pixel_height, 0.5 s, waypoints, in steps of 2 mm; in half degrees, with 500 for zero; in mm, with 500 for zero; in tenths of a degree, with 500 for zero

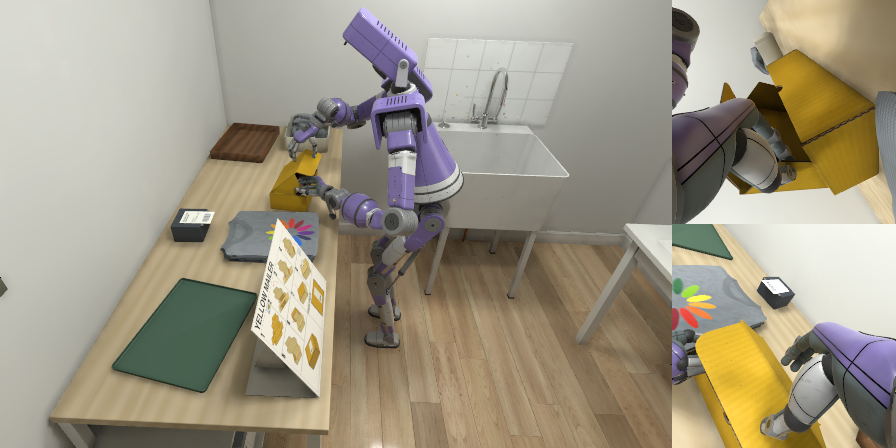R -112 801 1539, -2 100 -1, -92 -3 -38, 70, tips 15 4 124, 21 89 125, 4 89 125, -12 90 122. L -130 885 1427, -97 13 20, -21 1 -98, 0, tips 15 -35 124, 20 -47 124, 4 -50 125, -13 -56 120. Base. Camera 1796, 2 60 80, 100 -3 0

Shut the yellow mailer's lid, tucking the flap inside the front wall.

R303160492502503498501t500500500i500500500m500500500r500500500 L298187455499500500503t500503500i501498500m500497500r500497500 B500500500
